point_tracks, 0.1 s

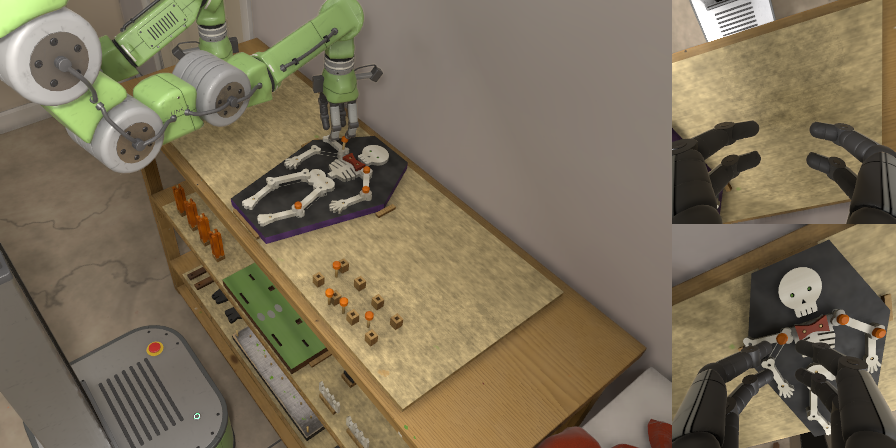R 3 -204 1287, -2 69 72, 30 69 -66, 26, tips 18 -21 146, 18 21 146, -18 21 147, -18 -21 147. L -261 -295 1373, -2 69 73, -34 -69 64, 50, tips 19 33 132, 18 -33 132, -18 -33 132, -18 33 132. Base. Camera 893, 2 -69 -72
0: (337.7, 79.3, 1.201)
1: (333.3, 121.5, 1.302)
2: (339.6, 134.0, 1.272)
3: (0.018, -0.021, 0.146)
4: (0.018, 0.021, 0.146)
5: (-0.018, 0.021, 0.147)
6: (-0.018, -0.021, 0.147)
10: (214.3, 46.6, 1.286)
11: (217.7, 85.7, 1.396)
12: (224.4, 102.4, 1.351)
13: (0.019, 0.033, 0.132)
14: (0.018, -0.033, 0.132)
15: (-0.018, -0.033, 0.132)
16: (-0.018, 0.033, 0.132)
base: (0.000, 0.000, 0.000)

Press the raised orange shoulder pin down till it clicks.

0: (337.7, 79.4, 1.201)
1: (333.1, 121.6, 1.302)
2: (339.9, 134.2, 1.272)
3: (0.019, -0.021, 0.146)
10: (214.1, 46.7, 1.286)
11: (217.5, 85.8, 1.395)
12: (224.3, 102.5, 1.351)
13: (0.019, 0.033, 0.133)
